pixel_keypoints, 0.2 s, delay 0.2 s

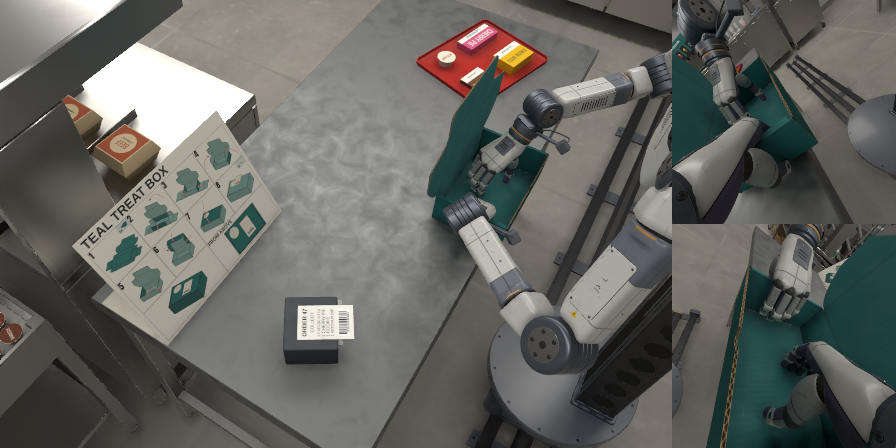R 396 -100 1489, 0 59 81, -87 40 -29, 65, tips 18 7 125, 21 88 125, 5 87 125, -12 88 122, -27 91 109. L 331 28 1399, 0 58 82, -54 69 -49, 4, tips 16 -45 121, 20 -64 124, 4 -64 124, -12 -64 121, -27 -67 109. Base. Camera 2010, 0 -58 -81

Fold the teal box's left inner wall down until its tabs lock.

R651380509655419509627439508t497498500i500500500m499500501r500499500l500500500 L631459511620508511623502508t505468480i499518493m500510496r501505499l500504499 B500500500
